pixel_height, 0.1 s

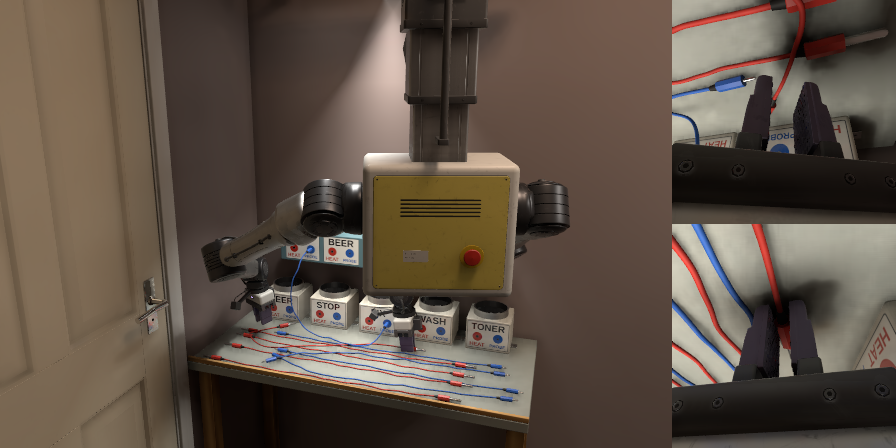R 209 823 1650, 12 99 -4, 29 0 96, 13. L -241 784 1783, 11 99 10, -65 0 76, 21. Base. Camera 838, 0 26 97, 100 1 0

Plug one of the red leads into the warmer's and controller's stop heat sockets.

R407345015500500500487 L266310066502504497500 B500500500
